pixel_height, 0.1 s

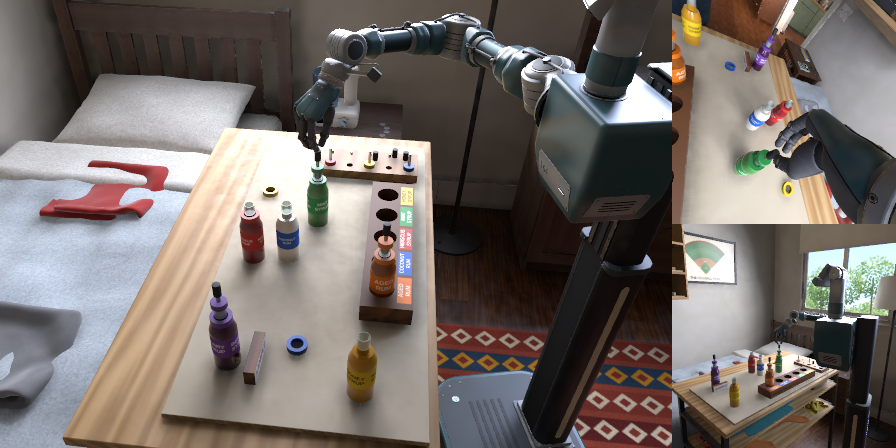R -31 693 1149, 0 100 0, -69 0 -72, 9, tips 15 35 124, 24 60 125, 6 58 126, -10 40 65, -21 39 59. Base. Camera 934, 1 63 78, 100 -2 0

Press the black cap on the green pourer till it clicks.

R317143241500500500492t500504500i500495500m500494500r500500501l500500501 B500500500
